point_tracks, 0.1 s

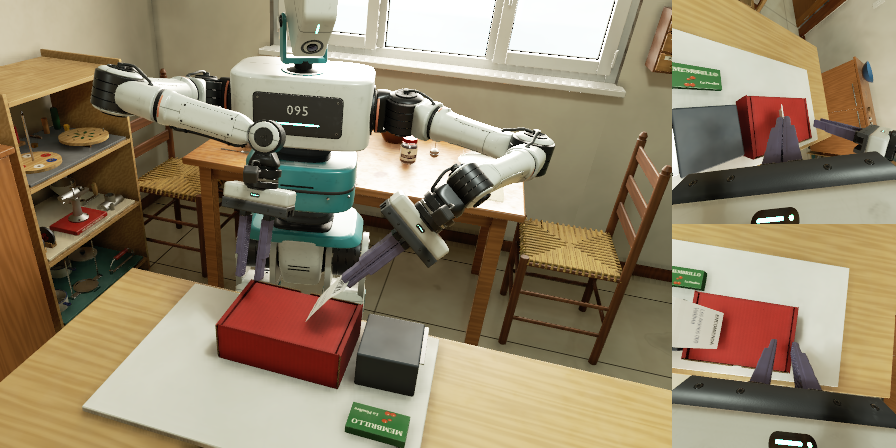R -165 91 1015, -15 97 17, -96 -19 23, 27. L 26 95 929, -76 62 19, -64 -74 -18, 0. Base. Camera 733, 5 -87 -49
0: (256.9, 209.4, 0.994)
1: (260.4, 273.0, 1.009)
2: (238.0, 268.0, 1.020)
10: (403.3, 235.0, 0.907)
11: (345.9, 272.5, 0.927)
12: (353.2, 280.9, 0.931)
base: (0.000, 0.000, 0.000)

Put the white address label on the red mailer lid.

0: (256.8, 209.4, 0.994)
1: (260.3, 272.9, 1.009)
2: (237.9, 267.9, 1.020)
10: (374.6, 233.1, 0.920)
11: (318.6, 270.1, 0.941)
12: (325.8, 278.2, 0.944)
